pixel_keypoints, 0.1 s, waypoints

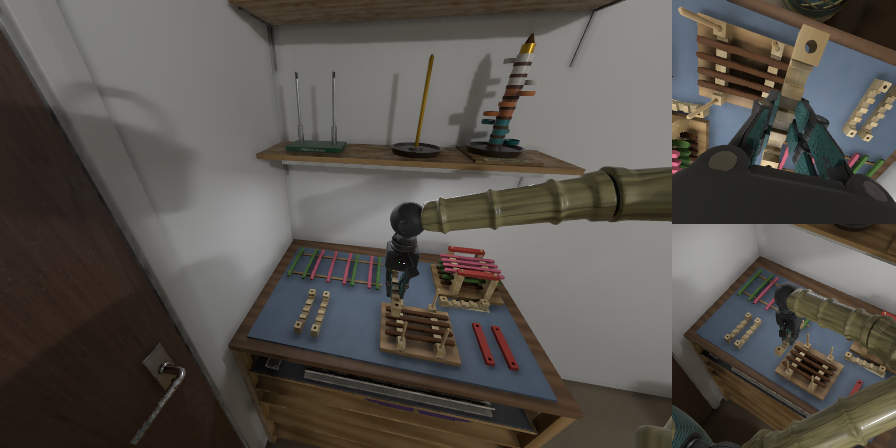R 175 187 662, 0 86 51, -98 -10 17, 22. Base. Camera 693, 0 -86 -51

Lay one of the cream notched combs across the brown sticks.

R610553467606603471594601468 B500500500
